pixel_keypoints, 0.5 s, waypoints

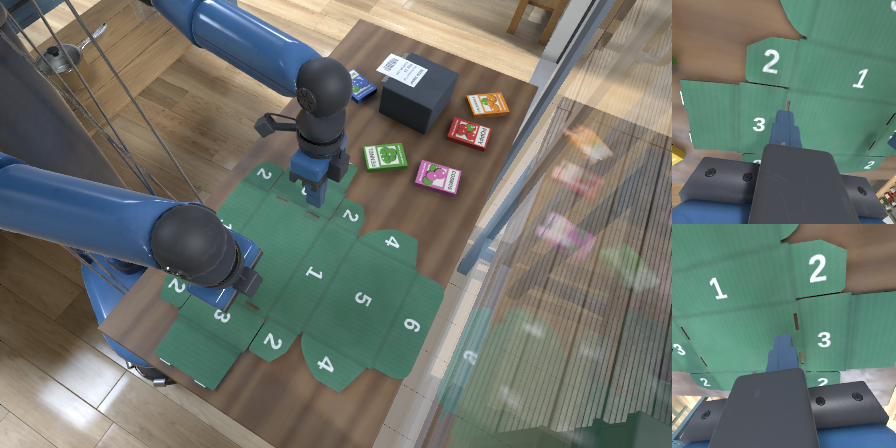R -140 95 654, 6 35 94, -48 83 -28, 0. L -35 -45 735, -9 60 80, -47 68 -56, 0. Base. Camera 668, 3 -48 -88

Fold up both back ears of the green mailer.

R395670412414691419406710413 L529372511520445524526433520 B500500500
